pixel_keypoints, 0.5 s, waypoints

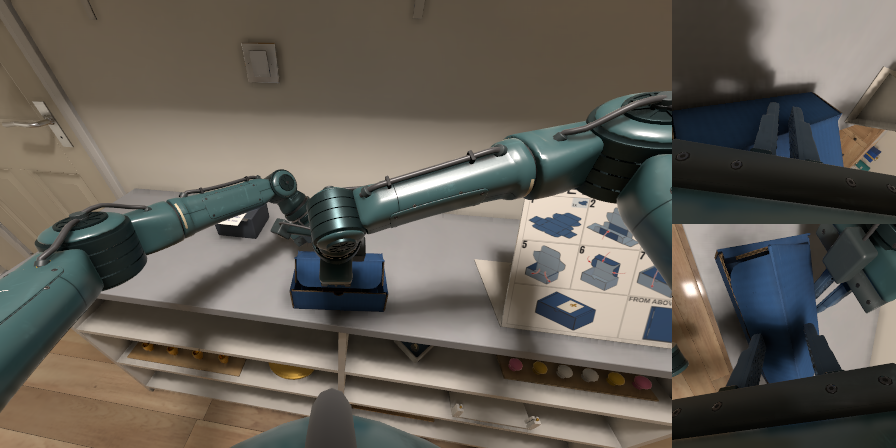R 2 78 485, 1 40 92, 2 -92 40, 45. L 3 67 608, 60 70 38, 79 -47 -39, 13. Base. Camera 485, 0 -79 -62

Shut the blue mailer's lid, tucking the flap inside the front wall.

R500548545500589548500545534 L469487500506535500495544500 B500500500
